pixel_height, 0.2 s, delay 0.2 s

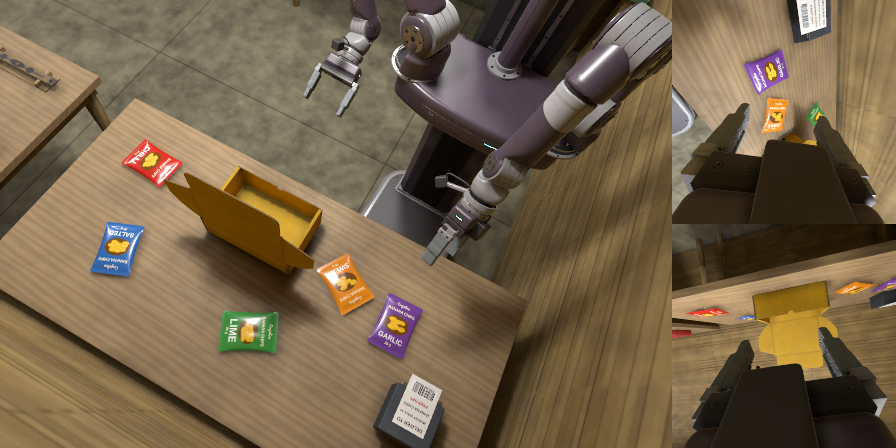R 45 937 760, -46 49 -74, 86 2 -52, 94. L 300 863 314, -36 80 -49, -70 -57 -43, 94. Base. Camera 1114, 8 91 40, 100 -8 0

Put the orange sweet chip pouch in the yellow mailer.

R321103175500500500500 L438254248500500500500 B554483417
